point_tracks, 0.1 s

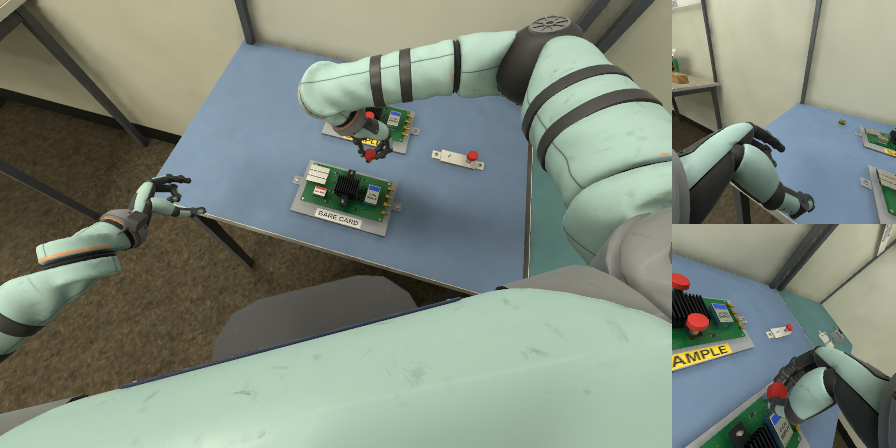R 74 -157 618, -2 39 92, 100 -3 3, 16, tips 12 26 104, 19 54 105, 4 55 105. L -274 -55 537, 64 -11 76, 53 79 -32, 42, tips 13 -2 104, 13 -77 105, 5 -36 62. Base. Head -14 63. Camera 608, 2 -39 -92
0: (376.9, 110.4, 0.507)
1: (360.3, 151.8, 0.617)
2: (376.7, 151.4, 0.618)
3: (0.012, 0.026, 0.104)
4: (0.019, 0.054, 0.105)
5: (0.004, 0.055, 0.105)
10: (113.3, 196.9, 0.445)
11: (197.2, 206.6, 0.527)
12: (185.5, 182.1, 0.547)
13: (0.013, -0.002, 0.104)
14: (0.013, -0.077, 0.105)
15: (0.005, -0.036, 0.062)
base: (0.000, 0.000, 0.000)
head: (-0.241, 1.108)

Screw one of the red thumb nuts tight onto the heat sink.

0: (358.9, 119.5, 0.515)
1: (349.2, 159.1, 0.625)
2: (358.7, 158.1, 0.626)
3: (0.016, 0.056, 0.090)
4: (0.017, 0.038, 0.099)
5: (0.004, 0.040, 0.098)
10: (113.2, 196.9, 0.445)
11: (197.1, 206.6, 0.526)
12: (185.4, 182.2, 0.547)
13: (0.013, -0.001, 0.104)
